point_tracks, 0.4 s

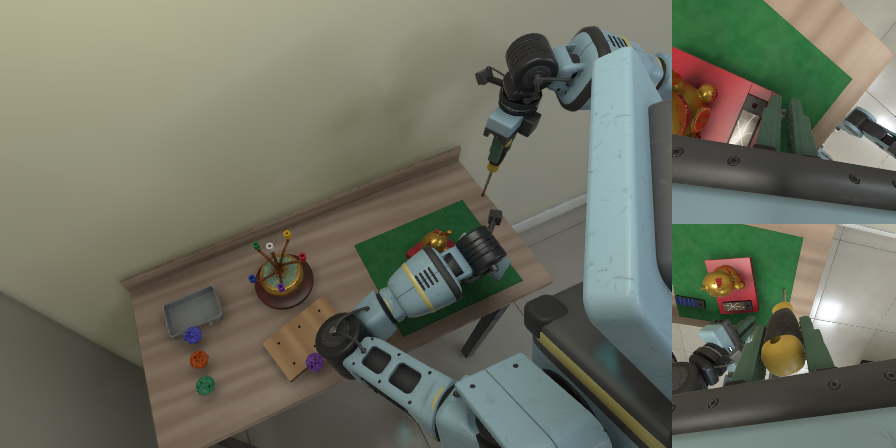R 336 -150 875, 8 54 84, 68 -64 36, 33. L 339 88 996, 32 19 93, 76 53 -38, 8. Base. Camera 1769, -7 -53 -84
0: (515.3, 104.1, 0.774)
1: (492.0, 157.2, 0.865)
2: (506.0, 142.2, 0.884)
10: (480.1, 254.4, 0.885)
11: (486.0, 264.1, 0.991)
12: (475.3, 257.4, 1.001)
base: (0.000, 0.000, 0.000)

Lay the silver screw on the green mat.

0: (515.5, 104.0, 0.774)
1: (494.6, 154.6, 0.868)
2: (503.8, 144.6, 0.881)
10: (494.9, 248.0, 0.892)
11: (491.9, 270.0, 0.993)
12: (483.1, 262.9, 1.004)
